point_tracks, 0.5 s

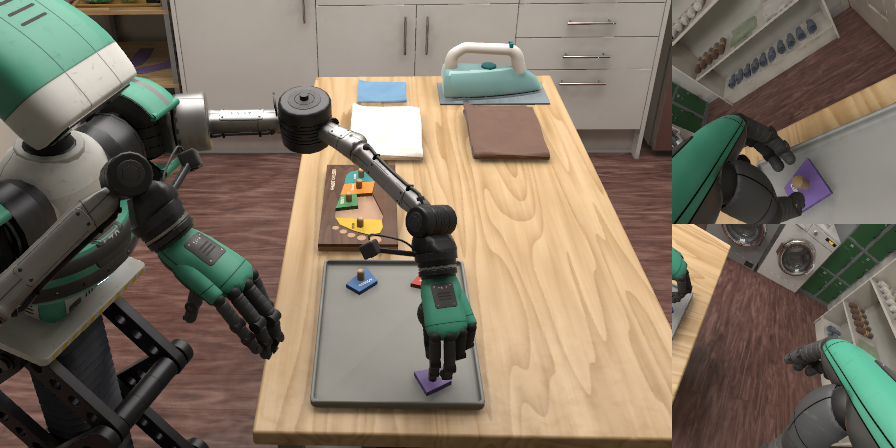R -127 123 950, 3 84 54, 92 19 -34, 96, tips 15 -12 123, 21 106 124, 4 106 125, -13 107 122, -28 104 102. L 155 216 1223, 3 84 54, -16 -53 83, 29, tips 16 -24 125, 23 -68 126, 6 -69 125, -10 -41 66, -21 -39 59. Base. Camera 899, -3 -84 -54
0: (220.5, 242.7, 0.885)
1: (189.8, 313.5, 0.969)
2: (273.6, 335.7, 0.930)
3: (0.015, -0.012, 0.123)
4: (0.021, 0.106, 0.124)
5: (0.004, 0.106, 0.125)
6: (-0.013, 0.107, 0.122)
7: (-0.028, 0.104, 0.102)
10: (437.2, 300.7, 1.158)
11: (429.7, 350.6, 1.244)
12: (438.1, 371.9, 1.203)
13: (0.016, -0.024, 0.125)
14: (0.023, -0.068, 0.126)
15: (0.006, -0.069, 0.125)
16: (-0.010, -0.041, 0.066)
17: (-0.021, -0.039, 0.059)
base: (0.000, 0.000, 0.000)

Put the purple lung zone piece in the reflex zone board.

0: (220.6, 242.6, 0.885)
1: (189.9, 313.3, 0.969)
2: (273.7, 335.5, 0.930)
10: (437.0, 312.0, 1.170)
11: (431.1, 364.8, 1.247)
12: (436.2, 377.9, 1.222)
13: (0.015, -0.034, 0.125)
14: (0.023, -0.056, 0.126)
15: (0.006, -0.059, 0.126)
